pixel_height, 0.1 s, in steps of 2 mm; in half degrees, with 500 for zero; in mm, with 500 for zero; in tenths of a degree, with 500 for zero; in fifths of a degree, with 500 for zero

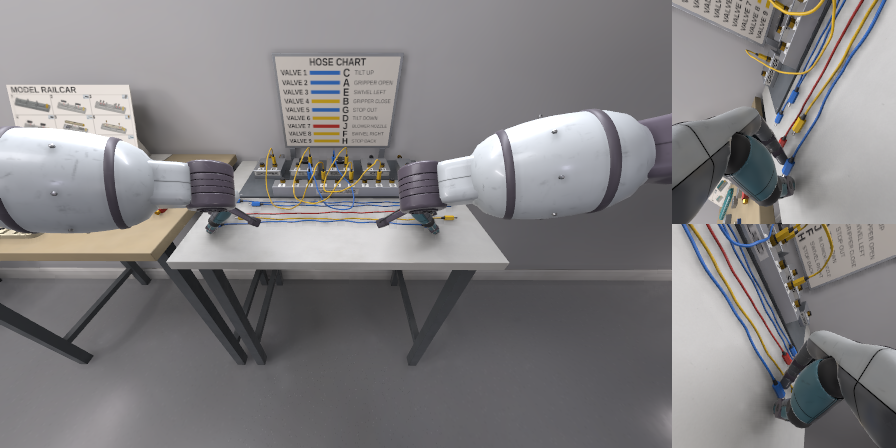R 267 401 481, 57 82 4, 1 -6 100, 8, tips 21 38 153, 23 79 155, 9 55 93. L -340 400 484, -57 82 4, 1 5 -100, 9, tips 21 -37 153, 23 -79 155, 9 -54 93. Base. Head 0 40. Camera 1271, 0 64 77, 100 0 0

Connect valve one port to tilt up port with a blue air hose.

R430224434500500500501t501499500i500500500m500500500 L214223434500500500499t500500500i500500500m500500500 B500500500
